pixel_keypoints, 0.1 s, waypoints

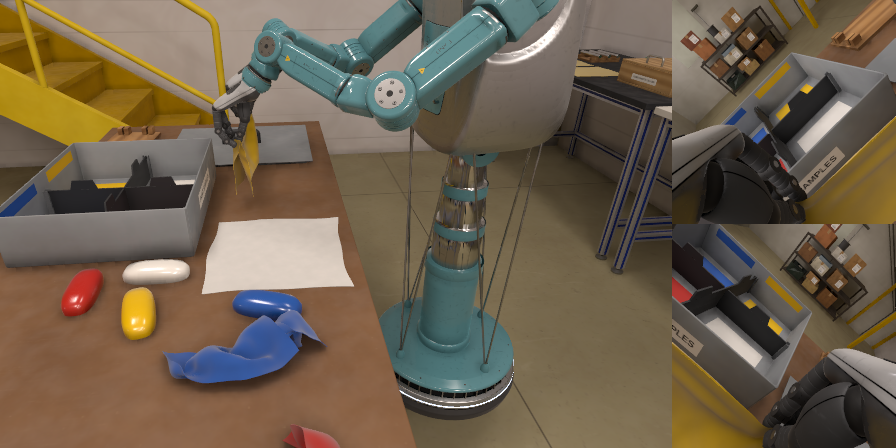R -245 -286 1240, 0 88 48, -100 3 -6, 0, tips 14 39 125, 22 50 126, 4 48 126. L -230 -191 1067, 0 88 48, 100 -4 6, 0, tips 15 -40 125, 24 -50 125, 4 -49 125. Base. Camera 510, 0 -88 -48

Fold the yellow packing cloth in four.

R401272503410342503403342503t503521491i498488494m502493496 L392299503402378503394379503t502480492i496512495m501505498 B500500500
